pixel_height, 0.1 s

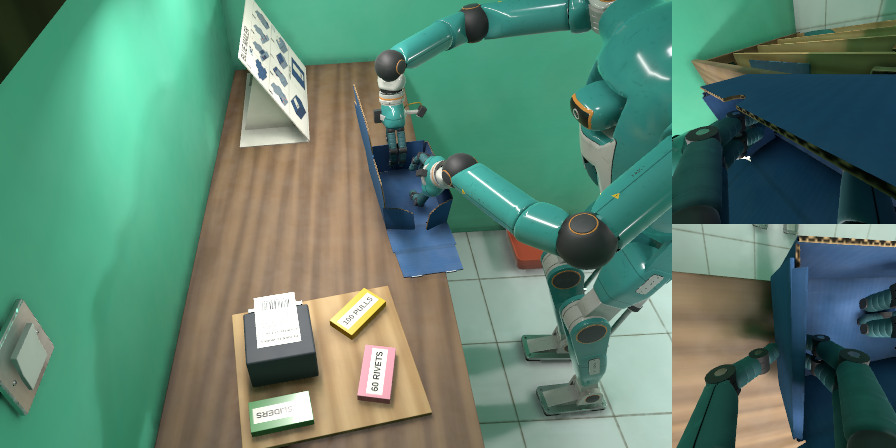R 99 875 1179, 4 97 -23, 14 -24 -96, 14, tips 0 -13 145, 12 18 146, -12 18 146. L 141 869 1079, -28 65 70, -21 67 -71, 43, tips 0 30 145, 12 -30 147, -12 -30 147. Base. Camera 907, -4 68 73, 100 6 0

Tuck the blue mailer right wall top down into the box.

R393155035500500500487t500522489i500475488m500477490 L415183029499500499518t500518502i500500500m500500500 B500500500
